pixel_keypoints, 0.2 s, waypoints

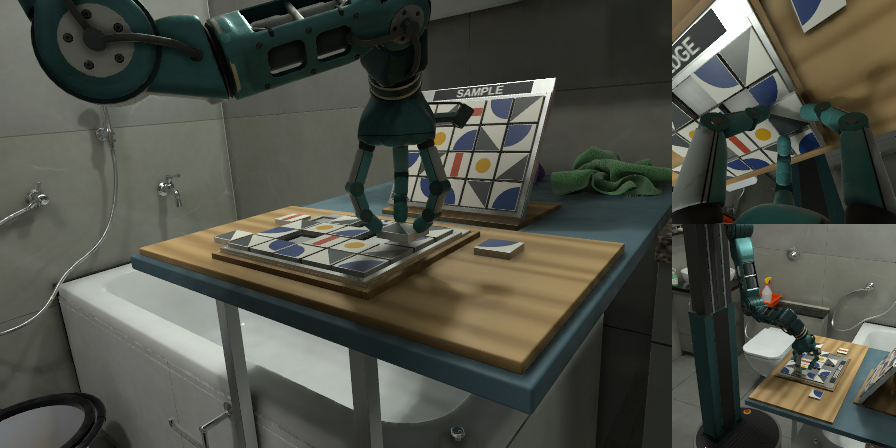R 79 -8 585, 5 96 26, -21 26 -94, 43, tips 0 -28 152, 27 15 152, -26 15 153. Base. Camera 211, -8 -97 -24

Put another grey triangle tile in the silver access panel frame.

R540345568546474552542487581t500506498i495497498m510494496 B500500500
